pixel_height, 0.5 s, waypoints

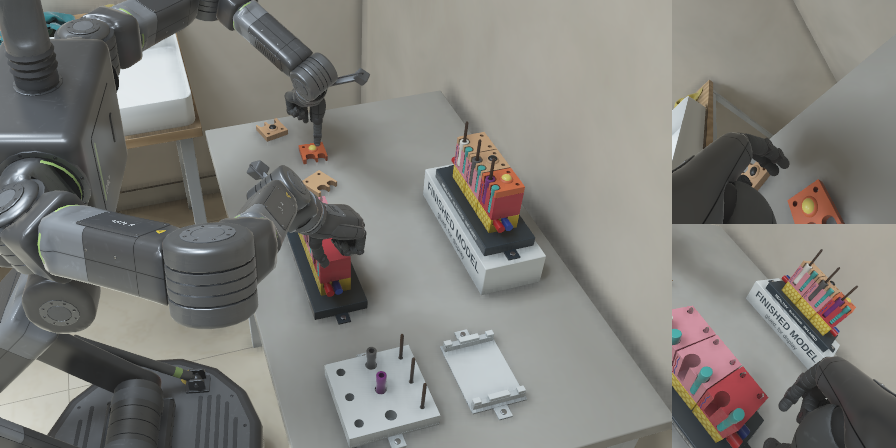R -8 895 892, 1 100 1, 83 -2 55, 17, tips 15 24 124, 15 70 126, 6 43 73, -10 40 65, -22 39 59. L -60 963 1355, 0 100 -1, 23 0 -97, 72, tips 15 -3 124, 24 -90 126, 7 -90 125, -10 -40 66, -22 -39 59. Base. Camera 1037, -1 68 73, 100 1 0

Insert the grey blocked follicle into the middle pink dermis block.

R367329100499496501501t500500500i500500500m500501501r500500501l500500500 L312127075500500500500t500500500i500500500m500500500r500499499l500500499 B499500500
